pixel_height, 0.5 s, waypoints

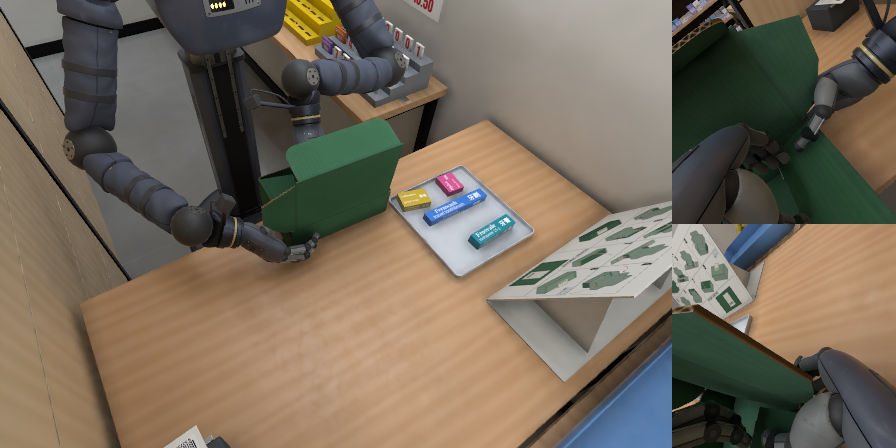R -41 667 507, 66 24 71, 60 41 -69, 45, tips 15 18 124, 21 78 125, 4 78 125, -12 79 122, -27 81 109. L -44 640 586, -10 99 -4, -39 0 92, 58, tips 15 -10 125, 21 -82 125, 4 -84 125, -13 -85 122, -27 -85 110. Base. Camera 734, 3 79 61, 100 -4 0

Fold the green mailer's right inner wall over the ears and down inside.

R303228057500500500499t496501500i500500500m500500500r500500500l500500500 L300202050495500510495t500497500i500502500m500504500r500503500l500502499 B500500500
